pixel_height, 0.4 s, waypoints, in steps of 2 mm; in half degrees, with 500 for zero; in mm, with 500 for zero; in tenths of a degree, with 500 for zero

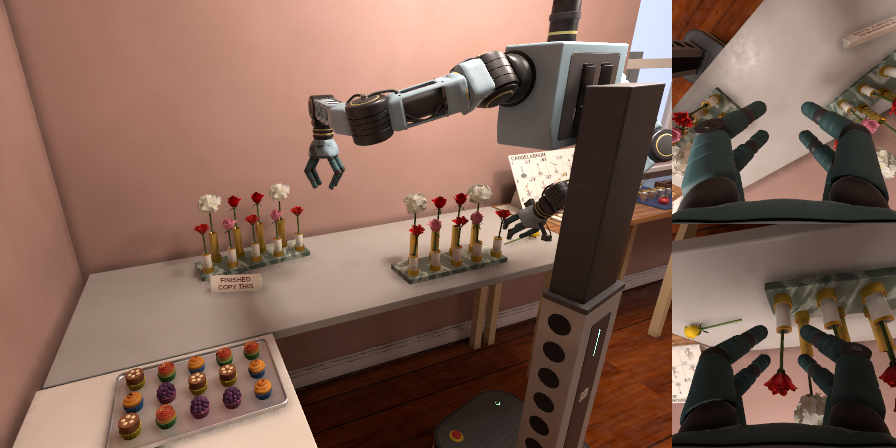R 577 502 1221, -23 73 65, -96 -6 -28, 33, tips 19 -24 131, 19 24 131, -19 24 131, -19 -24 131. L -41 306 1165, 0 100 0, -95 0 32, 35, tips 18 25 131, 19 -26 131, -19 -25 131, -19 26 131. Base. Camera 1442, -1 35 94, 100 3 0

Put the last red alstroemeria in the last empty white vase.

R518227478500500500501t500499500i500500500m500500500r500499501 L324182568500500500501t500501500i500500500m500500500r500500500 B500500500
